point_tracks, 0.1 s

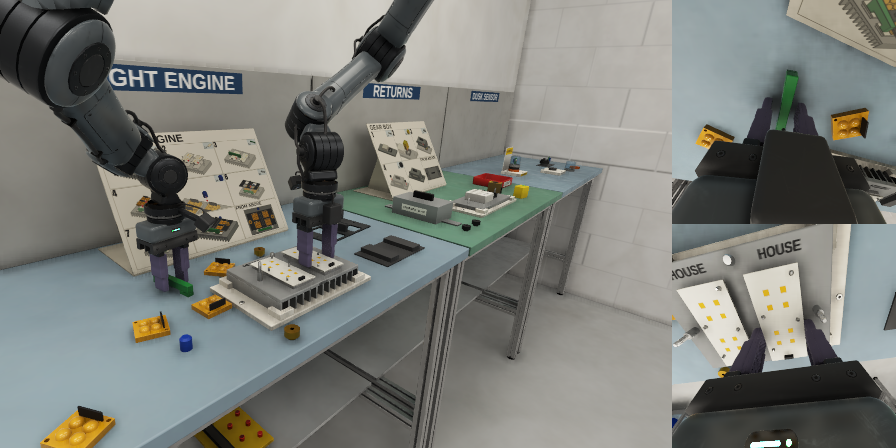R -38 63 796, -5 95 31, 67 -20 72, 55. L -316 107 761, -5 94 32, 53 -25 81, 33. Base. Camera 381, 5 -95 -32
0: (318.2, 196.4, 0.758)
1: (302.4, 259.1, 0.769)
2: (328.6, 249.6, 0.823)
10: (165.4, 219.4, 0.722)
11: (182.6, 273.5, 0.783)
12: (158.6, 283.7, 0.739)
base: (0.000, 0.000, 0.000)

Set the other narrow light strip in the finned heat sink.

0: (318.3, 198.0, 0.759)
1: (304.2, 260.0, 0.773)
2: (327.0, 251.6, 0.820)
10: (165.4, 219.3, 0.722)
11: (182.6, 273.4, 0.783)
12: (158.6, 283.5, 0.739)
